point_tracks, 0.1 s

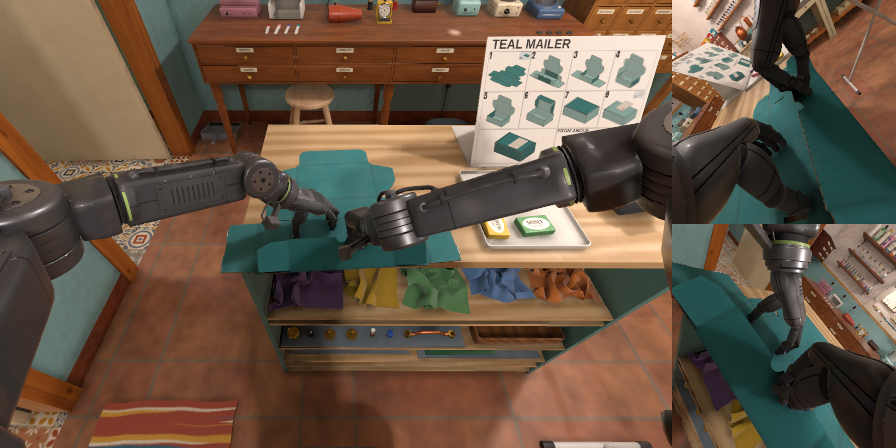R 39 42 626, 0 63 77, -36 -72 59, 0, tips 11 43 101, 18 39 104, 4 32 100, -10 36 101, -23 40 92. L -47 12 684, -1 64 77, -94 26 -23, 66, tips 13 -1 105, 18 -78 105, 4 -79 105, -11 -79 102, -23 -80 90. Base. Head 0 50. Camera 1376, 0 -64 -77
0: (358.6, 202.6, 0.533)
1: (356.9, 247.8, 0.620)
2: (352.9, 240.2, 0.632)
3: (0.011, 0.043, 0.101)
4: (0.018, 0.039, 0.104)
5: (0.004, 0.032, 0.100)
6: (-0.010, 0.036, 0.101)
7: (-0.023, 0.040, 0.092)
10: (310.7, 188.6, 0.591)
11: (294.2, 233.9, 0.674)
12: (332.0, 223.5, 0.694)
13: (0.013, -0.001, 0.105)
14: (0.018, -0.078, 0.105)
15: (0.004, -0.079, 0.105)
16: (-0.011, -0.079, 0.102)
17: (-0.023, -0.080, 0.090)
base: (0.000, 0.000, 0.000)
head: (-0.001, 0.872)

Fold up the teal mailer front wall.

0: (364.9, 214.1, 0.511)
1: (359.5, 254.6, 0.605)
2: (355.1, 246.1, 0.615)
3: (0.013, 0.041, 0.102)
4: (0.017, 0.037, 0.103)
5: (0.003, 0.039, 0.104)
6: (-0.011, 0.040, 0.102)
7: (-0.024, 0.040, 0.092)
10: (312.2, 192.2, 0.599)
11: (294.5, 236.8, 0.680)
12: (331.6, 227.5, 0.700)
13: (0.013, 0.000, 0.105)
14: (0.018, -0.079, 0.105)
15: (0.007, -0.077, 0.107)
